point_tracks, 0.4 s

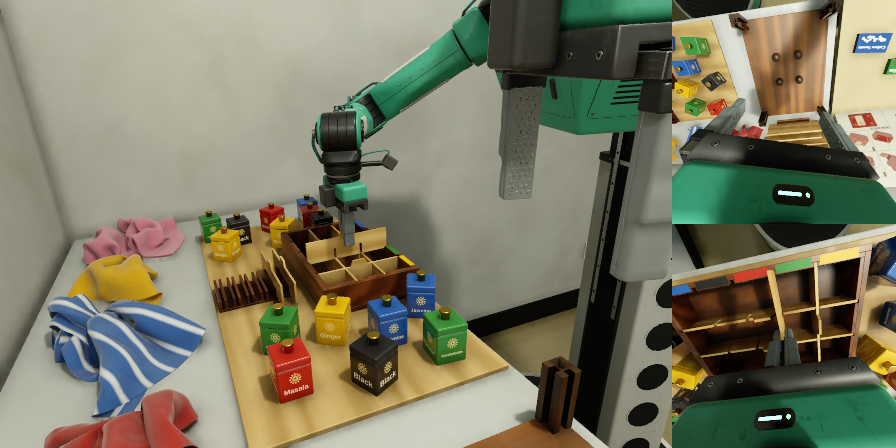R 23 29 854, 8 93 37, 36 32 -88, 3. L 130 -9 248, 6 93 36, 7 35 -93, 110. Base. Camera 1187, -6 -93 -35
0: (342.5, 178.7, 0.810)
1: (344.5, 235.7, 0.864)
2: (349.0, 239.8, 0.844)
10: (596.5, -33.3, 0.205)
11: (648.9, 256.0, 0.187)
12: (512.2, 178.4, 0.308)
base: (0.000, 0.000, 0.000)

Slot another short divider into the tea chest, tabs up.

0: (342.9, 185.5, 0.815)
1: (345.3, 242.1, 0.868)
2: (349.3, 245.8, 0.850)
10: (596.6, -33.1, 0.205)
11: (648.8, 256.1, 0.187)
12: (512.2, 178.6, 0.309)
